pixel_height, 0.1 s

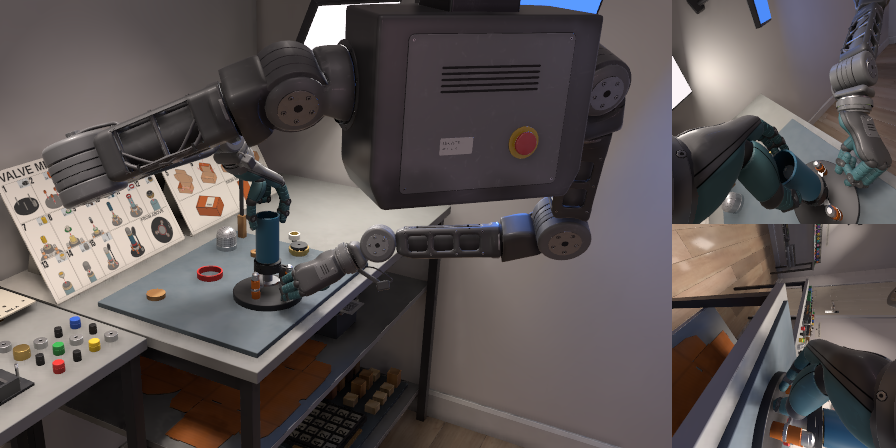R -75 700 1370, -58 62 53, -68 -2 -73, 4, tips 14 33 125, 15 60 126, 6 44 74, -10 40 66. L -127 551 1417, 0 100 -1, -69 -1 -72, 55, tips 15 -11 124, 24 -82 125, 6 -82 125, -10 -40 66. Base. Camera 738, 1 37 93, 100 -3 0

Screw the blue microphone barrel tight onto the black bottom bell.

R291300024499500497501t506500500i502501500m500500499r500500500 L267219187500450500500t500500500i500500500m500500500r500500500
